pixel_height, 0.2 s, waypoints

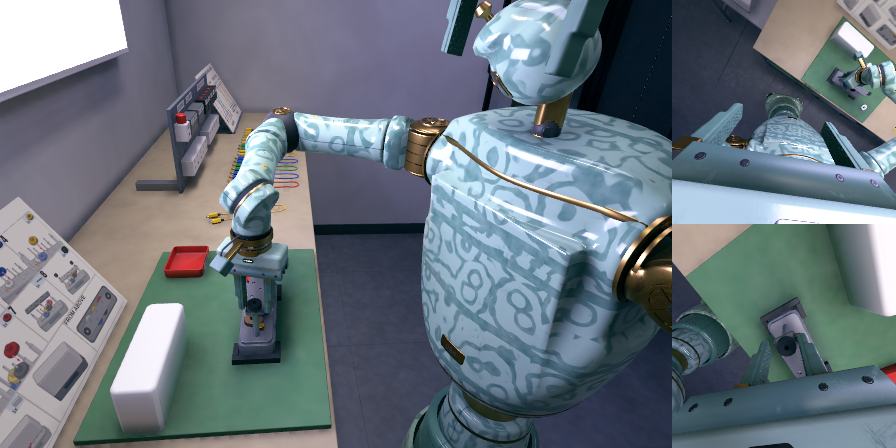R -126 498 599, -1 100 -1, -99 -1 17, 38. L 142 36 383, -15 99 -8, -44 0 90, 110. Base. Camera 631, 2 48 88, 100 -4 0

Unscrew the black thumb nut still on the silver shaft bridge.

R255302133500499500478 L501049594 B500500500
